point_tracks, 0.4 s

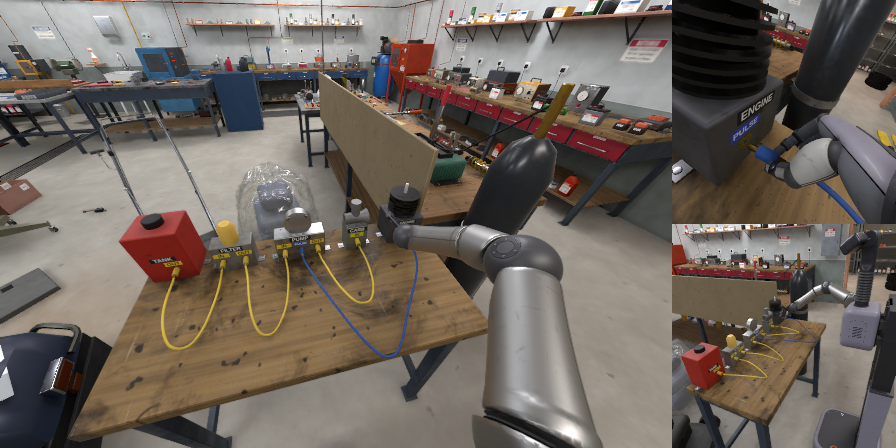R 252 57 805, -17 31 94, 95 -20 24, 4, tips 13 28 104, 13 50 105, 6 37 53, -8 35 47. Base. Camera 614, 0 -77 -64
0: (423.1, 229.7, 0.692)
1: (402.3, 239.7, 0.802)
2: (408.1, 238.2, 0.807)
3: (0.013, 0.028, 0.104)
4: (0.013, 0.050, 0.105)
5: (0.006, 0.037, 0.053)
6: (-0.008, 0.035, 0.047)
base: (0.000, 0.000, 0.000)

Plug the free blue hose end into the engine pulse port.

0: (421.9, 227.2, 0.700)
1: (401.9, 237.4, 0.810)
2: (406.7, 236.2, 0.815)
3: (0.016, 0.055, 0.091)
4: (0.019, 0.023, 0.091)
6: (-0.008, 0.036, 0.047)
